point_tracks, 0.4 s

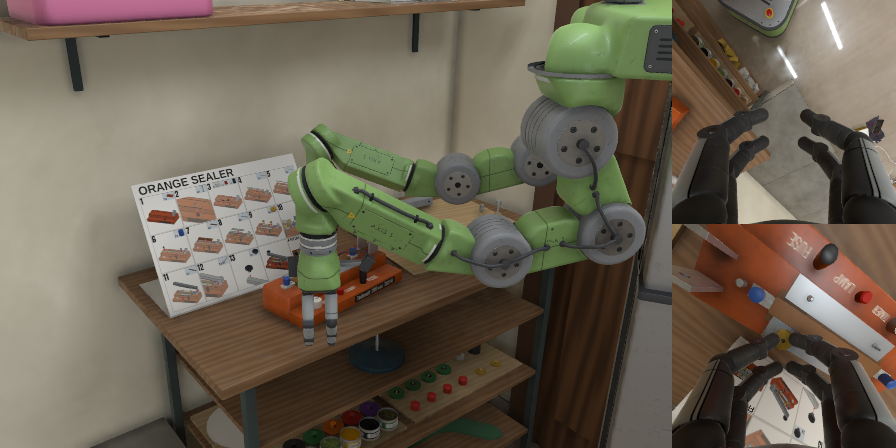R -29 58 1499, 1 92 38, -17 38 -91, 9, tips 19 -12 145, 18 13 146, -18 9 145, -18 -9 145. L -27 178 1067, 1 92 38, 4 38 -92, 35, tips 18 25 147, 18 -25 147, -18 -25 147, -18 25 147. Base. Camera 716, -1 -92 -38
0: (321.6, 199.9, 1.453)
1: (323.7, 245.0, 1.512)
2: (321.4, 250.0, 1.486)
3: (0.019, -0.012, 0.145)
4: (0.018, 0.013, 0.146)
5: (-0.018, 0.009, 0.145)
6: (-0.018, -0.009, 0.145)
10: (317.7, 264.3, 1.022)
11: (319.2, 337.1, 1.042)
12: (318.8, 319.8, 1.093)
13: (0.018, 0.025, 0.147)
14: (0.018, -0.025, 0.147)
15: (-0.018, -0.025, 0.147)
16: (-0.018, 0.025, 0.147)
base: (0.000, 0.000, 0.000)

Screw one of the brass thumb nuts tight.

0: (325.0, 200.2, 1.465)
1: (331.0, 246.3, 1.516)
2: (320.7, 248.3, 1.506)
3: (0.018, -0.012, 0.146)
4: (0.018, 0.010, 0.145)
5: (-0.018, 0.010, 0.145)
6: (-0.018, -0.011, 0.145)
10: (317.1, 264.4, 1.022)
11: (318.7, 337.3, 1.042)
12: (318.3, 319.9, 1.093)
13: (0.018, 0.026, 0.147)
14: (0.018, -0.026, 0.147)
15: (-0.018, -0.026, 0.147)
16: (-0.018, 0.026, 0.147)
